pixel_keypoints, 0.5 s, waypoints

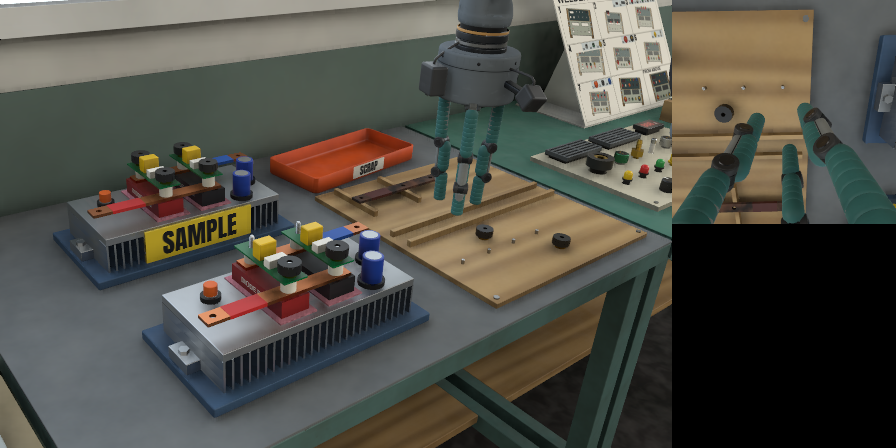R 165 -38 967, -6 90 44, -16 43 -89, 41. Camera 494, 6 -89 -45

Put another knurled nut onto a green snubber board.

R663358581654464574646487581
